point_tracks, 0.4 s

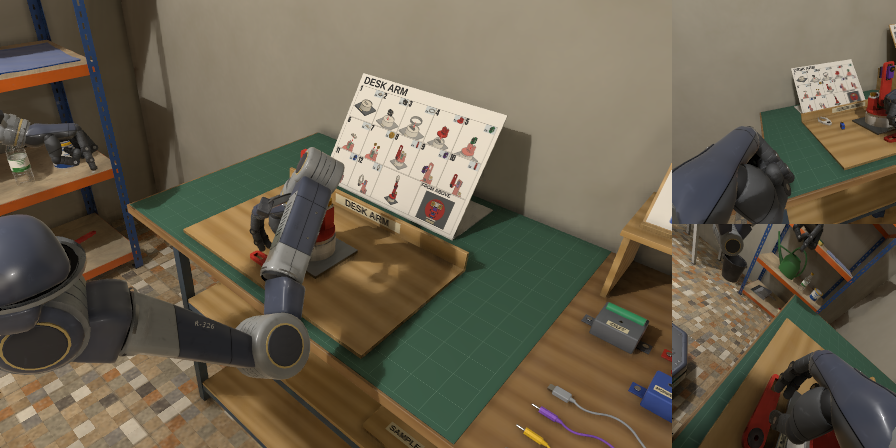R -131 47 1016, -3 84 55, -75 -38 53, 21, tips 15 29 124, 24 65 125, 6 65 125, -10 40 66, -22 39 60. L -540 -129 1107, 57 76 33, -62 65 -44, 0, tips 21 -44 81, 18 -47 124, 6 -44 75, -10 -40 66, -22 -39 60. Base. Camera 657, 3 -84 -55
0: (268.1, 195.1, 0.950)
1: (277.4, 250.5, 1.005)
2: (263.5, 242.3, 1.027)
3: (0.015, 0.029, 0.124)
4: (0.024, 0.065, 0.125)
5: (0.006, 0.065, 0.125)
6: (-0.010, 0.040, 0.066)
7: (-0.022, 0.039, 0.060)
10: (49.5, 120.1, 1.068)
11: (86.6, 167.5, 1.102)
12: (94.2, 162.1, 1.111)
13: (0.021, -0.044, 0.081)
14: (0.018, -0.047, 0.124)
15: (0.006, -0.044, 0.075)
16: (-0.010, -0.040, 0.066)
17: (-0.022, -0.039, 0.060)
base: (0.000, 0.000, 0.000)

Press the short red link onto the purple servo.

0: (269.2, 206.4, 0.964)
1: (278.4, 260.5, 1.018)
2: (264.6, 252.2, 1.040)
3: (0.015, 0.028, 0.124)
7: (-0.021, 0.039, 0.060)
10: (49.5, 120.1, 1.068)
11: (86.7, 167.5, 1.102)
12: (94.2, 162.1, 1.111)
14: (0.017, -0.048, 0.125)
15: (0.006, -0.044, 0.074)
16: (-0.010, -0.040, 0.067)
17: (-0.022, -0.039, 0.059)
